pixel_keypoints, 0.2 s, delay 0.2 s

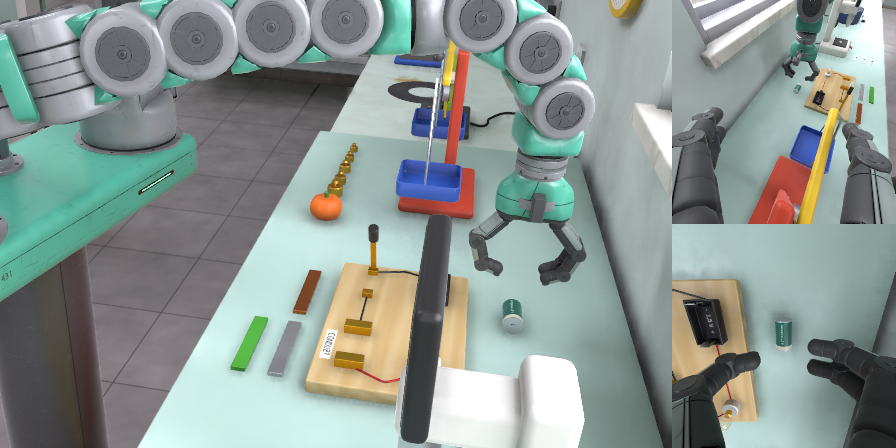R 238 68 990, -5 89 46, 99 11 -10, 46, tips 0 -32 130, 12 31 131, -12 31 131. L 230 -270 1193, 17 89 -43, -97 8 -22, 126, tips 0 75 145, 12 -74 147, -12 -74 147. Camera 574, 5 -89 -45

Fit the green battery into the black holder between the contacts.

R692497518656613517697621517t500507498i500494499m500494499
